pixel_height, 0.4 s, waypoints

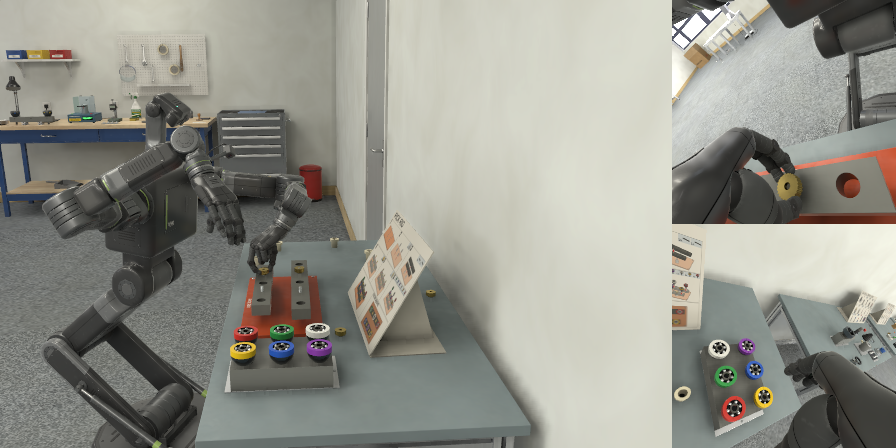R -256 385 1346, 0 100 0, 72 0 -70, 96, tips 15 -12 123, 21 106 124, 4 106 125, -13 107 122, -28 104 102. L -221 611 1743, 0 100 0, 89 1 46, 22, tips 16 -28 125, 24 -65 125, 6 -65 125, -10 -43 56, -22 -42 51. Base. Camera 706, 0 26 97, 100 1 0

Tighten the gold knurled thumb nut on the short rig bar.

R224232321500500500500 L263268095500500500485t500482495i498505499m500507497r500501500l501500500 B500500500
